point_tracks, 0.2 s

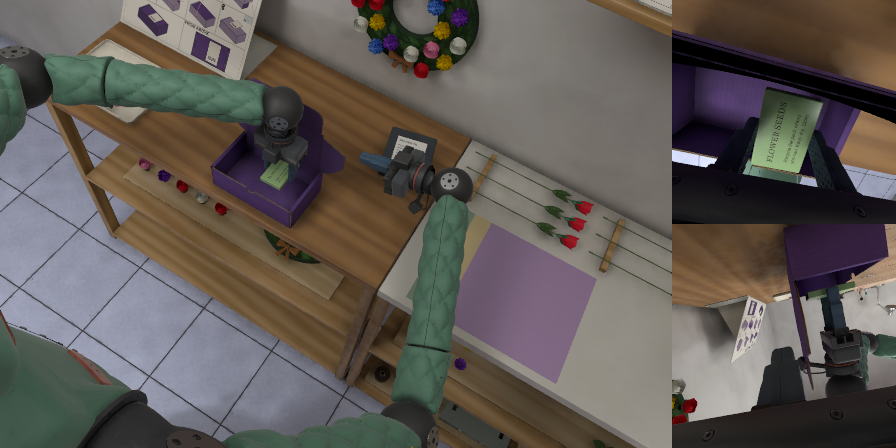R 68 -148 1293, -85 -35 40, -51 71 -48, 0. L -130 -127 1332, -10 51 86, 86 47 -18, 54. Base. Camera 1987, 10 -51 -85
0: (413.2, 174.2, 1.245)
1: (367.2, 154.7, 1.297)
2: (362.9, 160.5, 1.288)
10: (280.0, 135.4, 1.230)
11: (292.6, 175.7, 1.325)
12: (265.8, 161.3, 1.339)
base: (0.000, 0.000, 0.000)

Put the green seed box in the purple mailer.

0: (413.4, 174.2, 1.245)
1: (367.8, 154.0, 1.298)
2: (362.6, 161.1, 1.287)
10: (285.7, 149.0, 1.258)
11: (297.2, 187.5, 1.353)
12: (271.8, 173.3, 1.367)
